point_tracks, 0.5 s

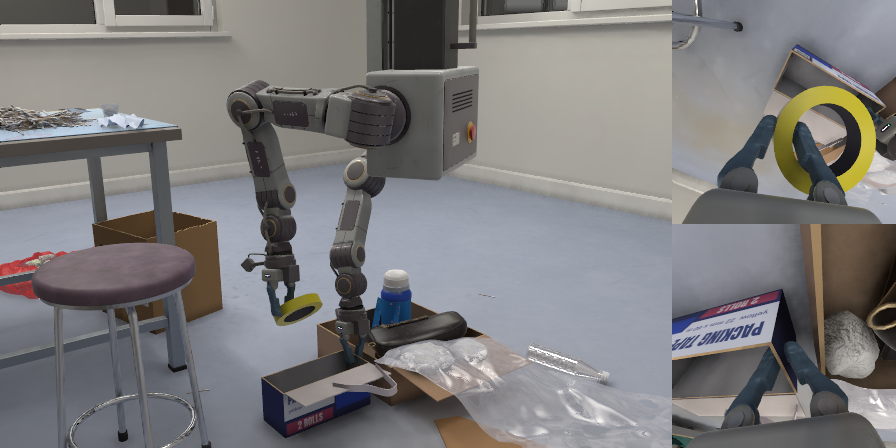R 44 324 1629, 4 100 1, 82 -4 57, 2. L -117 186 1469, 4 100 3, 68 -5 73, 16. Base. Camera 828, -2 -97 -26
0: (351.1, 307.2, 1.627)
1: (349.4, 357.3, 1.622)
2: (356.7, 355.9, 1.635)
10: (278.7, 253.3, 1.466)
11: (287.3, 306.9, 1.482)
12: (275.1, 309.3, 1.456)
base: (0.000, 0.000, 0.000)

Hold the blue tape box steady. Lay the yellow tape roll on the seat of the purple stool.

0: (351.3, 307.1, 1.627)
1: (349.7, 357.2, 1.622)
2: (356.4, 356.0, 1.634)
10: (256.0, 200.7, 1.413)
11: (252.3, 255.4, 1.442)
12: (246.6, 256.6, 1.425)
